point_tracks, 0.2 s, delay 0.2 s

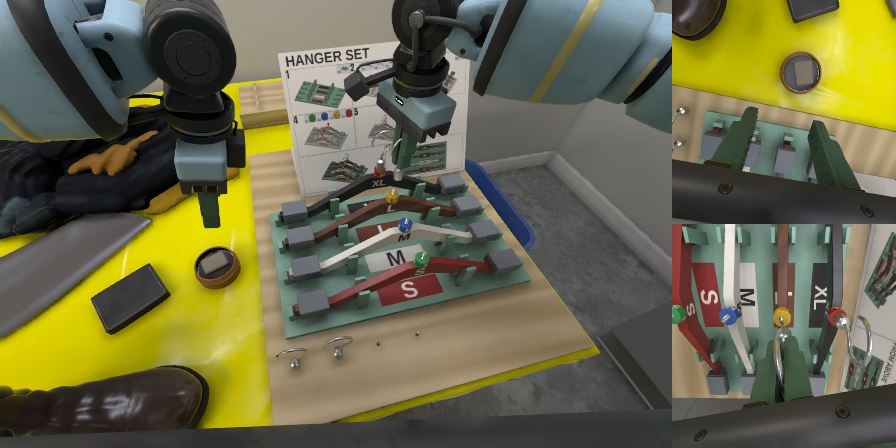R 107 -107 490, 1 62 78, -45 -70 56, 4. L -173 -28 417, -22 64 74, -23 -77 60, 48. Base. Head -2 52. Camera 536, 0 -61 -79
0: (415.2, 85.8, 0.396)
1: (404.6, 162.0, 0.483)
2: (396.4, 153.8, 0.496)
10: (201.1, 127.4, 0.328)
11: (211.3, 185.7, 0.437)
12: (210.5, 221.6, 0.396)
base: (0.000, 0.000, 0.000)
head: (-0.036, 0.909)

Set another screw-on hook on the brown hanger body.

0: (413.8, 94.5, 0.402)
1: (402.3, 167.2, 0.491)
2: (395.3, 160.1, 0.502)
